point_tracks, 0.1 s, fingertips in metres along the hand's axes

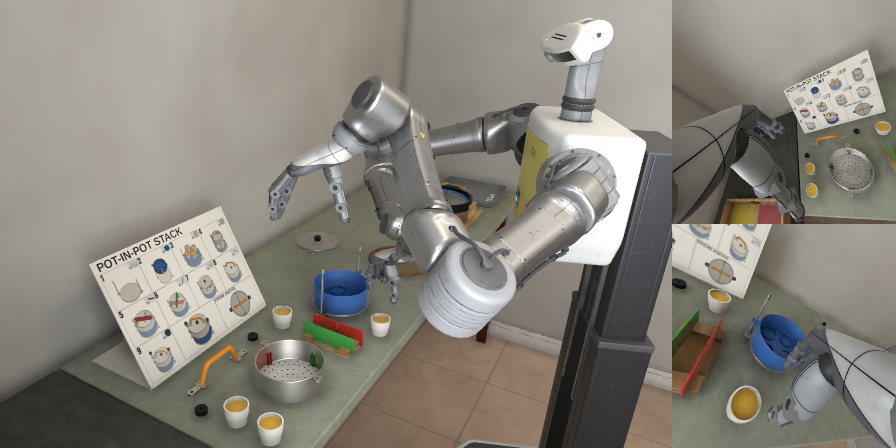R 118 178 1465, -4 92 39, -61 -33 72, 43, tips 12 10 134, 16 91 135, 6 47 80, -11 43 71. L -44 -21 1025, -4 92 39, 99 8 -11, 104, tips 9 10 133, 25 -112 135, 6 -113 135, -11 -113 131. Base. Camera 822, 4 -92 -39
0: (383.7, 249.7, 1.418)
1: (388.6, 296.5, 1.443)
2: (372.5, 286.4, 1.488)
3 thumb: (0.012, 0.010, 0.134)
4 index: (0.016, 0.091, 0.135)
5 middle: (0.006, 0.047, 0.080)
6 ring: (-0.011, 0.043, 0.071)
10: (312.3, 147.3, 0.978)
11: (344.7, 214.4, 1.018)
12: (277.6, 208.8, 1.031)
13 thumb: (0.009, 0.010, 0.133)
14 index: (0.025, -0.112, 0.135)
15 middle: (0.006, -0.113, 0.135)
16 ring: (-0.011, -0.113, 0.131)
base: (0.000, 0.000, 0.000)

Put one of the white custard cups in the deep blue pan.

0: (382.7, 261.8, 1.396)
1: (387.7, 309.1, 1.420)
2: (371.3, 298.5, 1.465)
4 index: (0.016, 0.092, 0.135)
10: (311.8, 147.6, 0.978)
11: (344.4, 214.6, 1.017)
12: (277.2, 209.1, 1.031)
